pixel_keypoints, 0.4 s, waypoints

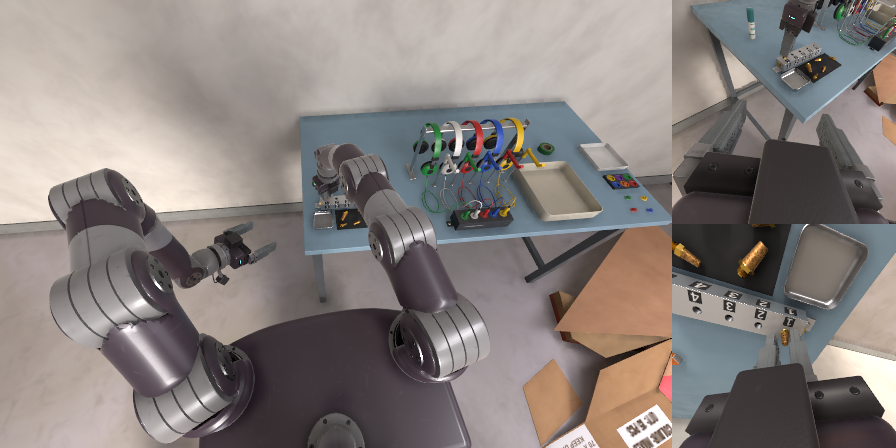R -34 -109 998, -5 42 91, -83 48 -27, 17. L -226 38 800, 58 -33 74, 75 57 -33, 94. Camera 844, 0 -54 -84

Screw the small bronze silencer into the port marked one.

R491427500490451500490460499 L389542500437534500412501500
